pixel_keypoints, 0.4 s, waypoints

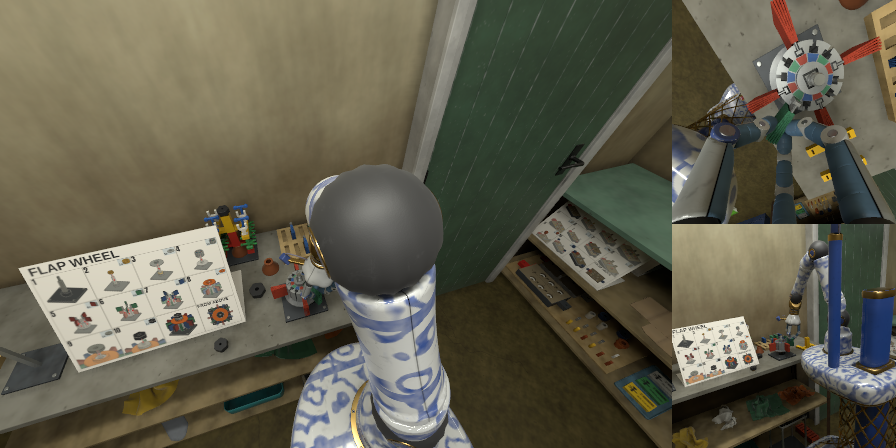R -52 179 702, -15 66 74, 64 -51 58, 8, tips 0 -17 146, 8 5 144, -8 5 144. Base. Camera 748, 0 -70 -72

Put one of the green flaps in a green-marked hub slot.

R486570529479606529484599522t500515492i500492498m500491497
